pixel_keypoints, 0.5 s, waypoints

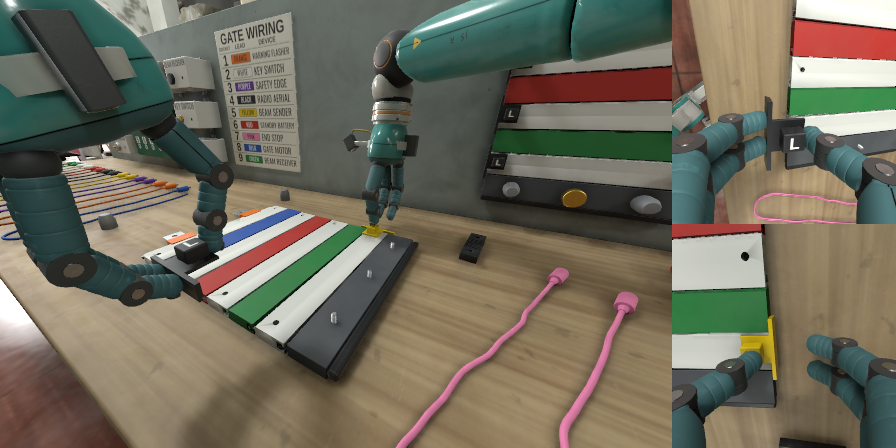R 78 -19 428, -5 94 32, 52 -25 82, 35, tips 0 -26 144, 12 26 147, -12 26 146. L -114 23 180, 14 79 60, 52 -57 64, 24, tips 0 21 145, 12 -20 146, -12 -20 147. Base. Head 0 24. Camera 1057, 0 -92 -40

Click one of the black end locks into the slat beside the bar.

R559351459543468461556459471t500498503i500500500m500500500 L348358637436563556410602617t500487496i500513495m500513496 B500500500 E499500
